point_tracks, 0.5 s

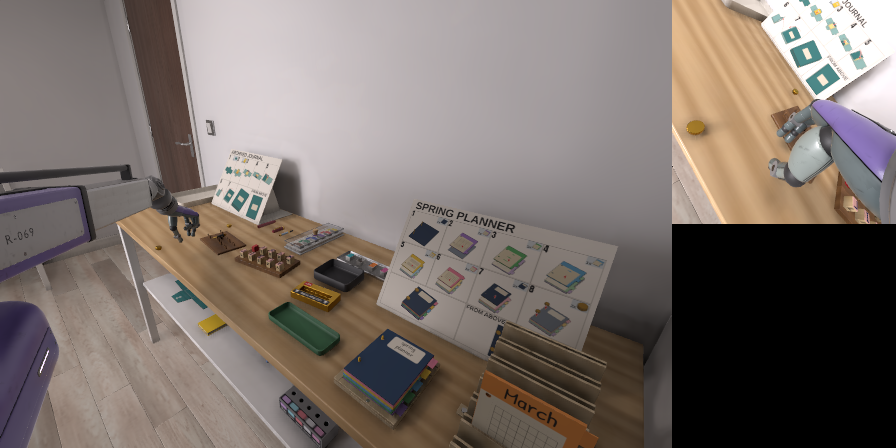R -529 41 1080, 0 92 39, 31 -37 88, 34, tips 14 23 122, 24 72 123, 6 72 123, -9 31 78, -18 32 70. Base. Camera 517, 1 -92 -38
0: (178.0, 202.4, 1.034)
1: (178.9, 237.8, 1.056)
2: (190.3, 231.7, 1.104)
3: (0.014, 0.023, 0.122)
4: (0.024, 0.072, 0.123)
5: (0.006, 0.072, 0.123)
6: (-0.009, 0.031, 0.078)
7: (-0.018, 0.032, 0.070)
base: (0.000, 0.000, 0.000)

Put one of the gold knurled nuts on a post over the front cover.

0: (171.9, 202.2, 1.037)
1: (173.6, 237.6, 1.060)
2: (183.6, 231.2, 1.109)
3: (0.015, 0.023, 0.122)
4: (0.024, 0.073, 0.123)
6: (-0.009, 0.031, 0.077)
7: (-0.018, 0.032, 0.069)
